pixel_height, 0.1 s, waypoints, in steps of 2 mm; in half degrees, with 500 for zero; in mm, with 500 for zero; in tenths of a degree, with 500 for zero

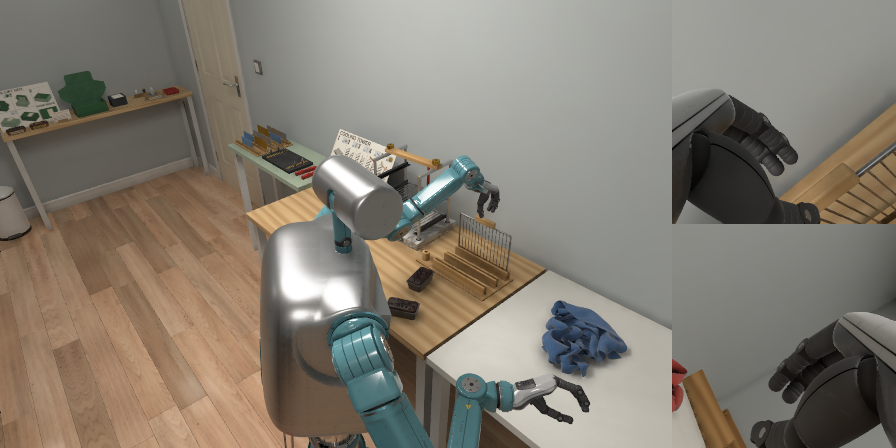R 450 922 658, 77 53 -35, 61 -77 19, 28, tips 15 25 125, 21 69 126, 5 68 125. L 454 847 1395, 3 100 2, -80 3 -60, 37, tips 15 -21 125, 21 -72 126, 4 -73 125. Base. Camera 1871, -4 52 85, 100 8 0

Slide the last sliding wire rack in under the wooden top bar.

R574410474500500499499t500499500m500500500 L486210512500499500487t501494499i499505499m500503500 B500500500
